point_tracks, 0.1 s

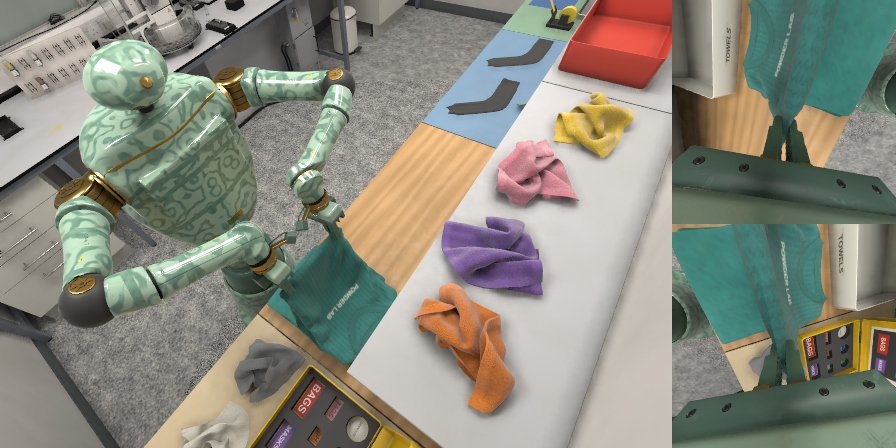R -125 172 867, 35 65 67, 73 26 -63, 7. L -3 29 944, 35 66 66, -72 -26 64, 7. Base. Camera 1054, -12 -55 -82
0: (264.7, 262.3, 0.786)
1: (284.0, 286.6, 0.875)
2: (290.6, 290.7, 0.858)
10: (317.5, 203.9, 0.864)
11: (330.6, 231.9, 0.952)
12: (337.4, 234.6, 0.935)
base: (0.000, 0.000, 0.000)

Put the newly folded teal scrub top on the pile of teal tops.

0: (263.0, 262.1, 0.803)
1: (282.4, 286.1, 0.891)
2: (288.2, 289.6, 0.876)
10: (315.1, 204.7, 0.880)
11: (328.4, 232.3, 0.968)
12: (334.4, 234.6, 0.952)
